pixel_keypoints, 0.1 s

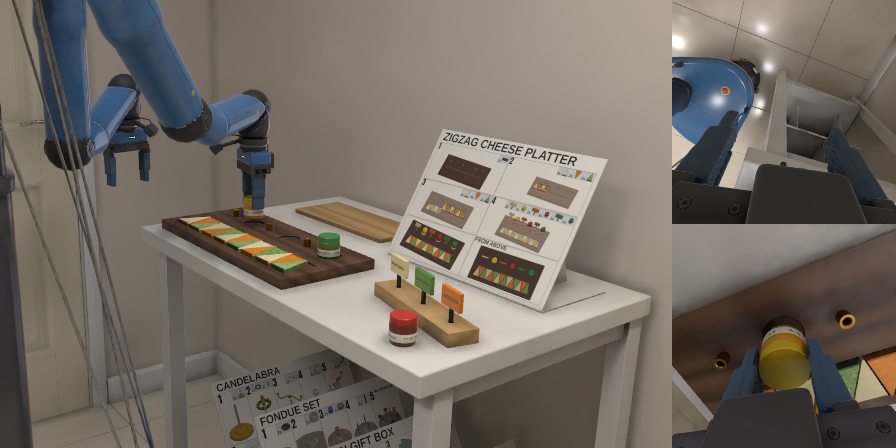R -193 -53 1870, -2 96 26, 46 24 -86, 45. L -523 -114 2007, -2 96 26, 68 -18 71, 85. Base. Camera 520, 2 -96 -26

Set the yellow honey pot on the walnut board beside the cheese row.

R417395501413466499422474502 L291360500 B500500500
